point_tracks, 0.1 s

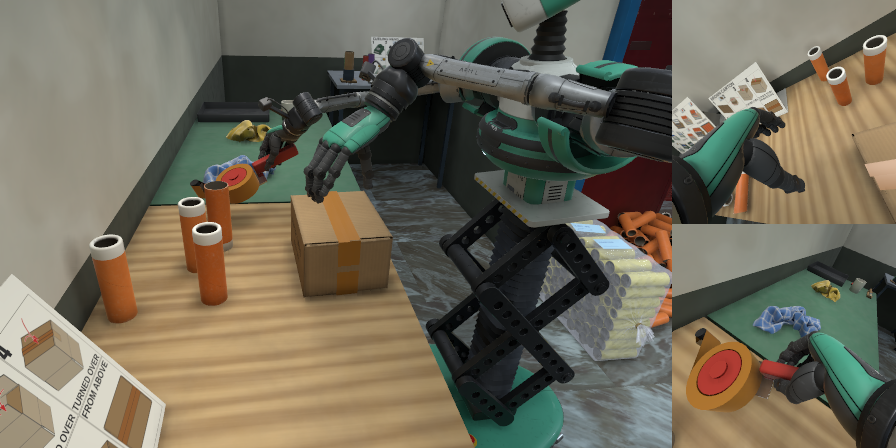R -196 -167 1257, -38 87 32, -37 -45 81, 16, tips 13 32 124, 23 63 125, 4 65 125, -12 56 119, -27 60 109. L 9 -63 757, -4 89 46, 90 -17 41, 88, tips 15 5 124, 21 -98 126, 4 -98 125, -13 -99 122, -28 -99 105. Base. Camera 599, 4 -88 -47
0: (279.5, 122.8, 1.220)
1: (266.5, 165.5, 1.243)
2: (263.3, 161.0, 1.272)
3: (0.013, 0.032, 0.124)
4: (0.023, 0.063, 0.125)
5: (0.004, 0.065, 0.125)
6: (-0.012, 0.056, 0.119)
7: (-0.027, 0.060, 0.109)
10: (343.4, 114.1, 0.701)
11: (368.0, 181.0, 0.779)
12: (310.6, 189.9, 0.735)
13: (0.015, 0.005, 0.124)
14: (0.021, -0.098, 0.126)
15: (0.004, -0.098, 0.125)
16: (-0.013, -0.099, 0.122)
17: (-0.028, -0.099, 0.105)
base: (0.000, 0.000, 0.000)

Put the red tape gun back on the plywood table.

0: (278.8, 135.3, 1.235)
1: (264.9, 176.2, 1.264)
2: (263.1, 173.5, 1.281)
3: (0.021, 0.072, 0.103)
4: (0.020, 0.044, 0.118)
5: (0.004, 0.053, 0.121)
6: (-0.012, 0.053, 0.117)
7: (-0.028, 0.061, 0.109)
10: (344.0, 113.6, 0.701)
11: (368.5, 180.6, 0.778)
12: (311.0, 189.5, 0.734)
14: (0.021, -0.097, 0.126)
15: (0.004, -0.099, 0.125)
16: (-0.012, -0.099, 0.122)
17: (-0.027, -0.098, 0.106)
